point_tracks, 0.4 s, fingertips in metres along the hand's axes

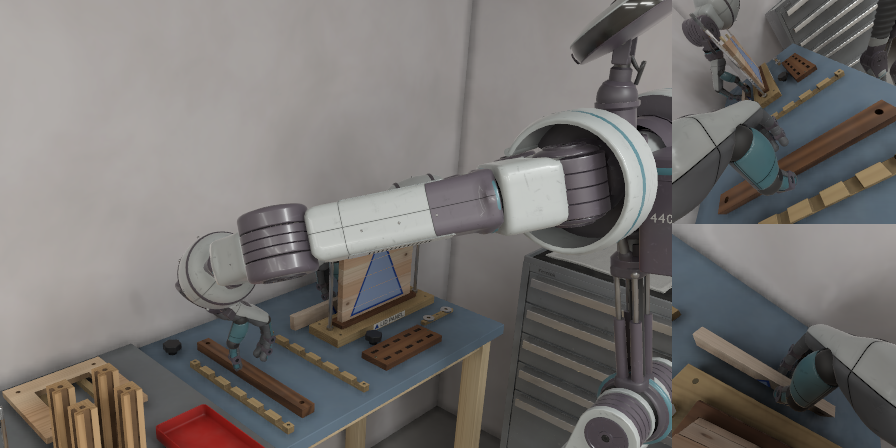R -1 210 1974, 15 98 14, -69 0 72, 16, tips 22 39 153, 30 76 154, 6 76 154. L -201 311 1627, -4 94 34, -71 22 -68, 48, tips 21 -24 154, 30 -92 155, 6 -93 154. Base. Camera 894, 3 -94 -33
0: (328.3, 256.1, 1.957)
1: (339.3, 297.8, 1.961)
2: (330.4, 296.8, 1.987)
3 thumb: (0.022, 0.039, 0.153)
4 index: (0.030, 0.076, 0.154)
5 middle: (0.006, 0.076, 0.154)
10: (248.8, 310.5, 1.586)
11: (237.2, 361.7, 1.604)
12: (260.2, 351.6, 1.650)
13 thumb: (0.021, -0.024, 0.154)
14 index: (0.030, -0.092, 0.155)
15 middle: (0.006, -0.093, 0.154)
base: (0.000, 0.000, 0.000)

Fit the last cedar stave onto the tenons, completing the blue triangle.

0: (328.4, 250.2, 1.951)
1: (337.5, 291.9, 1.961)
2: (332.6, 291.4, 1.975)
3 thumb: (0.025, 0.069, 0.142)
4 index: (0.030, 0.054, 0.146)
5 middle: (0.007, 0.065, 0.149)
10: (248.7, 310.4, 1.586)
11: (237.1, 361.6, 1.604)
12: (260.0, 351.5, 1.650)
13 thumb: (0.021, -0.024, 0.153)
